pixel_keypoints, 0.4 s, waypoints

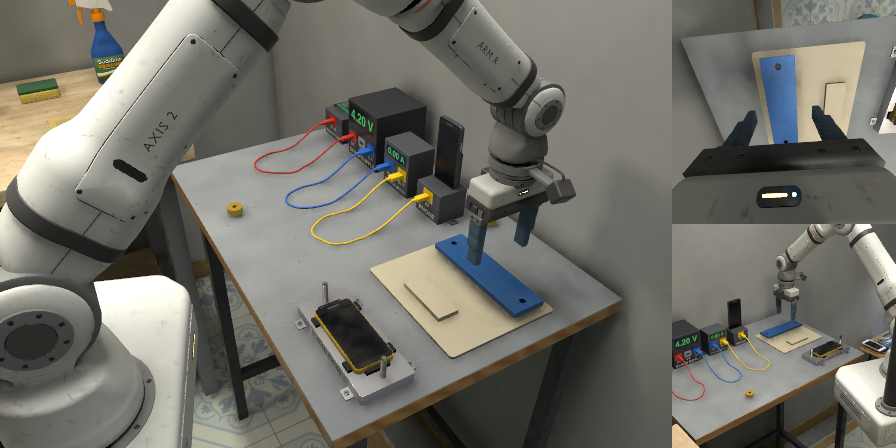R 240 32 828, 1 81 58, -88 28 -38, 80. Camera 598, -2 -81 -58

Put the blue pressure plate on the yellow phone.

R664475556677556550627586553
